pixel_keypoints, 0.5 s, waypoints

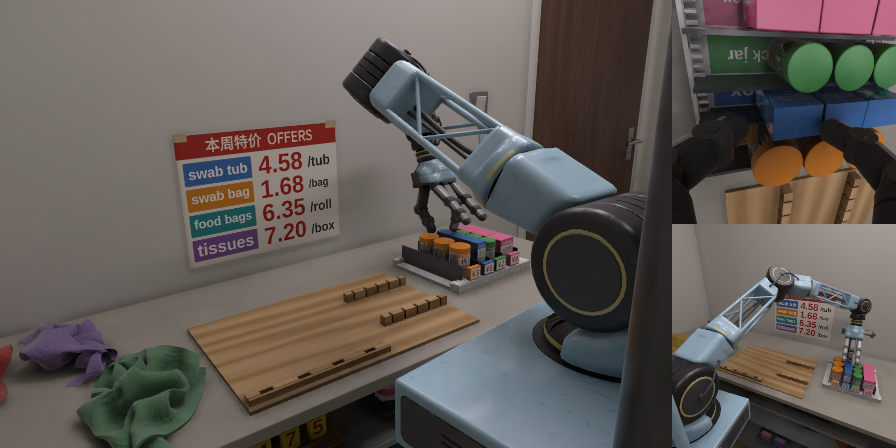R 285 2 1329, 21 98 2, 52 -9 -85, 59, tips 0 -42 175, 30 116 164, 0 40 178, -30 118 163. Camera 499, -4 -96 -28

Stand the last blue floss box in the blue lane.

R608398478603465486626462480t500499500i500507494m500501500r500507494
